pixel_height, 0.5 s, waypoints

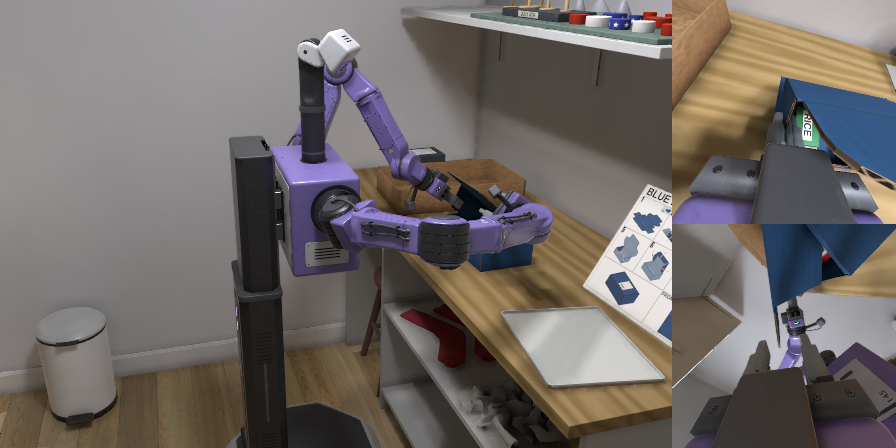R 394 574 1588, -23 12 96, -57 79 -24, 44. L 354 660 1844, 77 60 21, 28 -3 -96, 6. Base. Camera 778, 0 37 93, 100 1 0

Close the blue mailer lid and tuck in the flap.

R483196206511495508500 L456202117500500500494 B500500500
